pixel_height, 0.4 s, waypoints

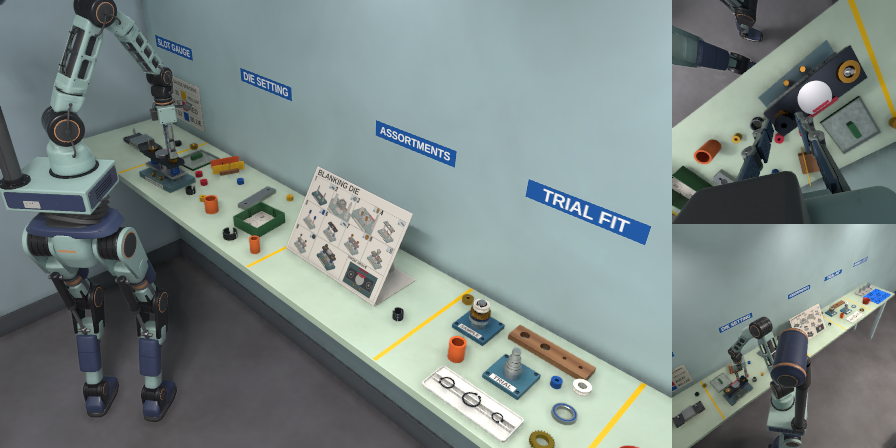R -610 943 2006, 0 100 0, -41 0 91, 41. Base. Camera 1089, 0 53 85, 100 0 0

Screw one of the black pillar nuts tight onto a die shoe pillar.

R171149145500575500460 B500500500
